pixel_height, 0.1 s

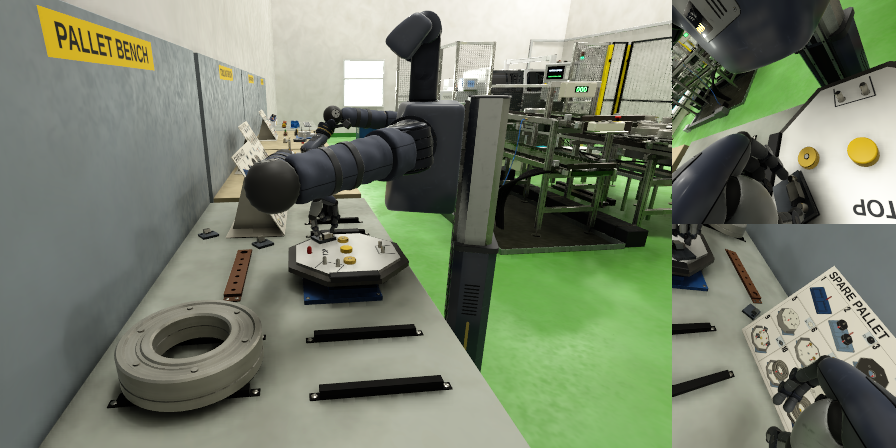R -81 292 1471, 0 100 0, -75 0 -66, 22, tips 15 28 124, 24 65 125, 7 65 125, -10 40 66, -21 39 60. L -32 368 1028, 1 100 3, -81 3 -58, 19, tips 15 -23 124, 15 -72 125, 7 -43 73, -10 -40 64, -22 -39 56. Base. Camera 463, 0 32 95, 100 0 0

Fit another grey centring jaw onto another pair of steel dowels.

R314170171500500500501i500500500m500500500r500500500l500501499 L324229095500500500498t500499500i500503500m500500501r500500502l500500503
